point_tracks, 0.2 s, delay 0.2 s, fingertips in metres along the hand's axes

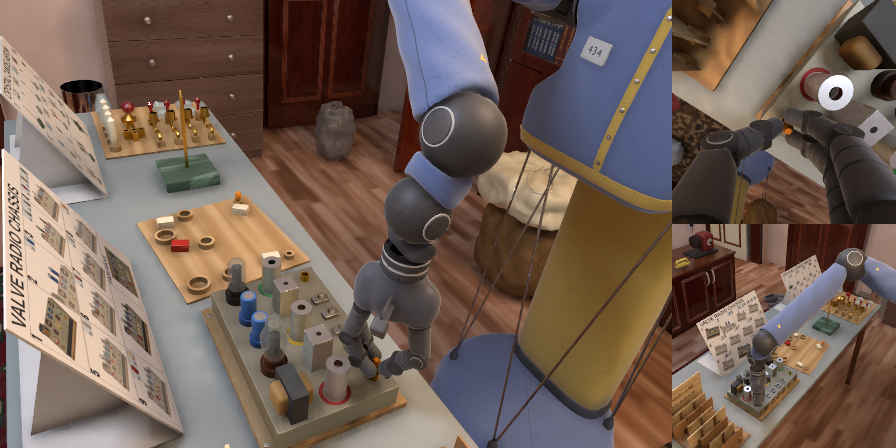R 62 195 736, -11 80 59, -89 -35 30, 0, tips 0 -12 176, 15 8 177, -15 13 178. Base. Camera 651, 8 -83 -55
0: (394.1, 300.1, 0.666)
1: (385.2, 363.6, 0.733)
2: (372.3, 357.6, 0.739)
3 thumb: (0.000, -0.012, 0.176)
4 index: (0.015, 0.008, 0.177)
5 middle: (-0.015, 0.013, 0.178)
base: (0.000, 0.000, 0.000)

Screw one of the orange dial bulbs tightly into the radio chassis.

0: (396.2, 298.9, 0.672)
1: (381.6, 367.3, 0.730)
2: (372.7, 357.6, 0.742)
3 thumb: (0.000, -0.005, 0.174)
4 index: (0.015, 0.006, 0.176)
5 middle: (-0.015, 0.004, 0.176)
